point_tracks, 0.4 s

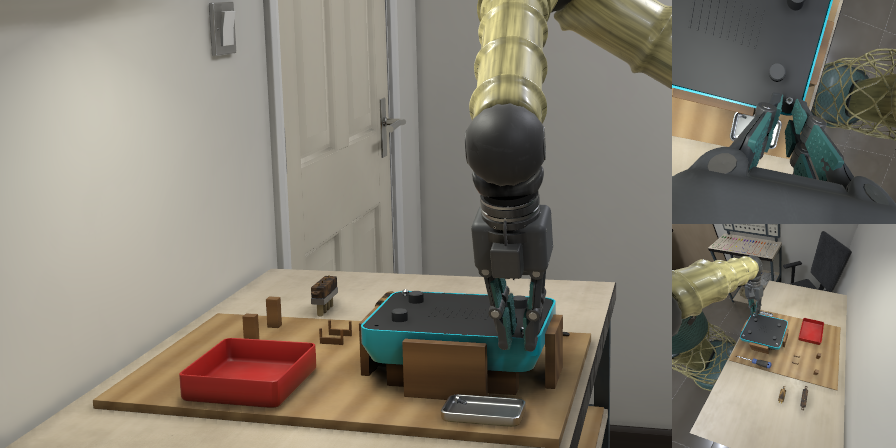R 212 117 1264, 14 87 47, 94 2 -33, 16. Base. Camera 1339, -4 -98 -20
0: (511.5, 234.6, 1.208)
1: (502.9, 323.7, 1.270)
2: (534.2, 325.4, 1.258)
base: (0.000, 0.000, 0.000)

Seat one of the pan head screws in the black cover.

0: (510.8, 228.4, 1.206)
1: (499.0, 317.9, 1.270)
2: (536.2, 319.9, 1.255)
